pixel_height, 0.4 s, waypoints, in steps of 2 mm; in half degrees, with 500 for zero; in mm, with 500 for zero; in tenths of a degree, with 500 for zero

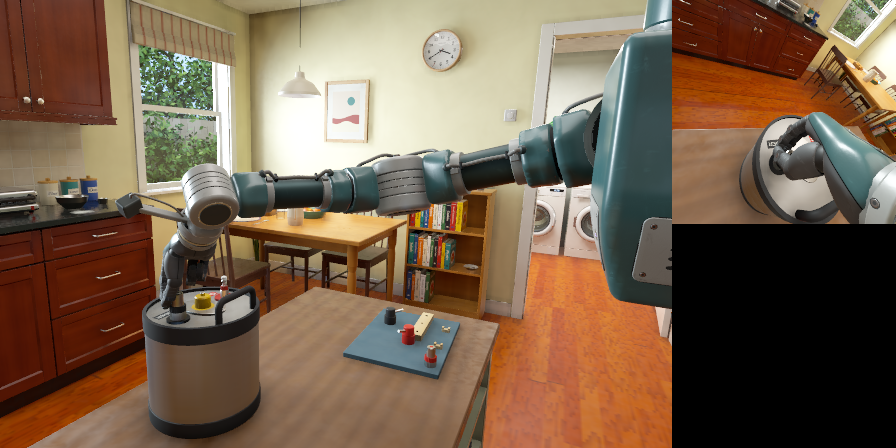R -266 271 673, -14 99 -7, -47 0 88, 0, tips 25 49 119, 23 56 124, 8 62 126, -10 43 56, -22 42 51. Base. Camera 1310, 0 19 98, 100 -2 0

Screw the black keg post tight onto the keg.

R174304519500520499500t494512495i498488495m498482492r500500500l501500500 B500500500
